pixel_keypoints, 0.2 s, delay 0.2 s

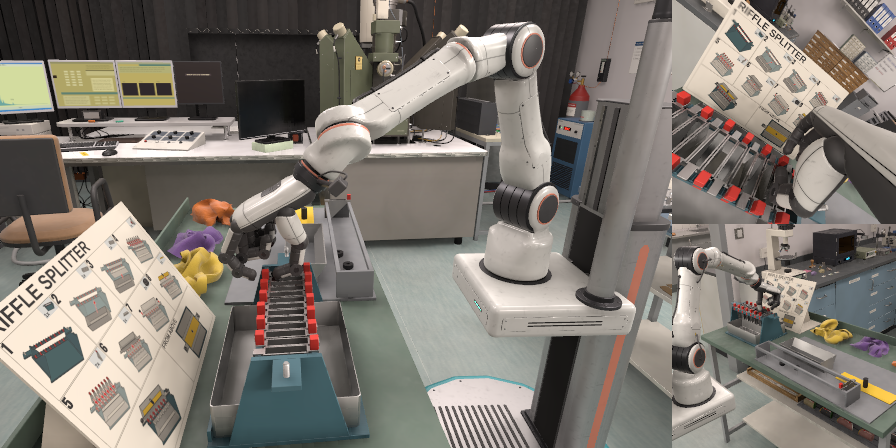R -129 100 781, -4 93 36, -100 -1 -8, 14, tips 24 41 154, 25 90 157, 9 63 96, -14 59 84, -31 57 76. Base. Camera 509, 1 -94 -35

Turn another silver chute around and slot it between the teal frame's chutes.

R426475497439569498417569497t500496501i500501500m500499509r500499508l501499507 B500500500
